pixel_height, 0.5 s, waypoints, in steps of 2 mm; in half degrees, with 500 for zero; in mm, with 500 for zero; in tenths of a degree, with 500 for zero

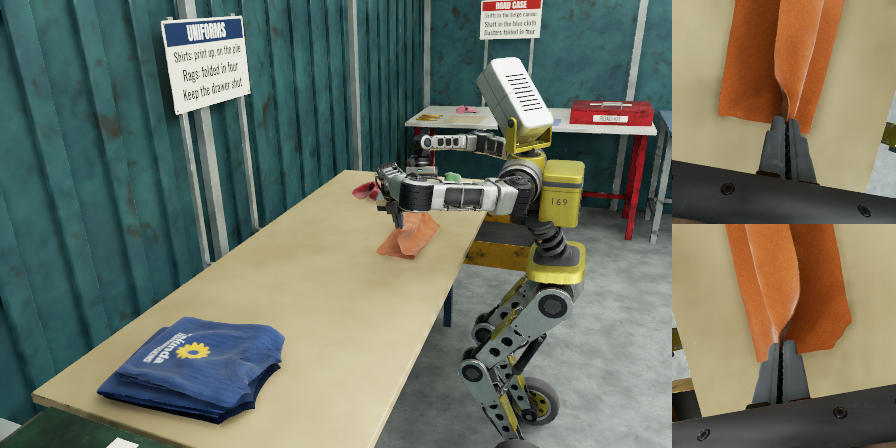R 286 685 1923, -6 95 -31, -92 7 40, 2. L 177 685 1674, 18 95 25, 91 -7 -40, 2. Base. Camera 1620, -2 37 93, 100 5 0

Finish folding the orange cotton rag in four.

R409207446503500495501 L385234446494500498498
